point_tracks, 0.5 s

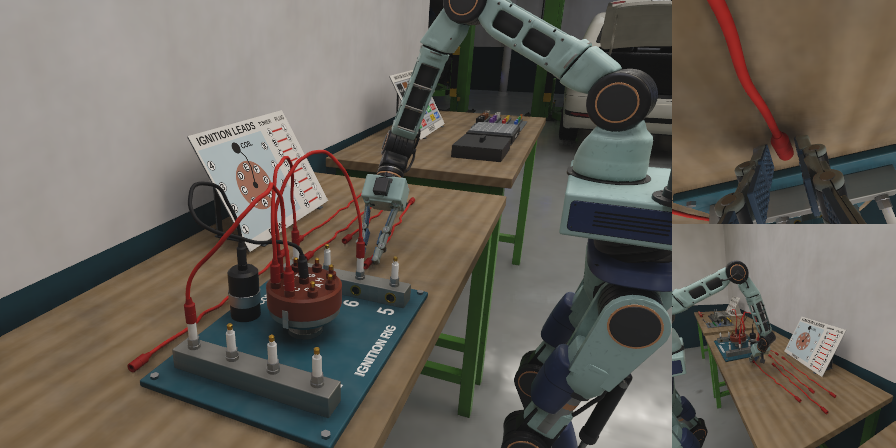R 75 64 1174, -27 90 -35, 93 14 -35, 24. Base. Camera 1328, 0 -93 -36
0: (381.3, 204.0, 1.216)
1: (359.2, 250.2, 1.182)
2: (377.9, 253.3, 1.167)
base: (0.000, 0.000, 0.000)

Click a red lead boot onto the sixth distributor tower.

0: (381.2, 206.1, 1.216)
1: (364.2, 253.1, 1.178)
2: (372.7, 254.6, 1.171)
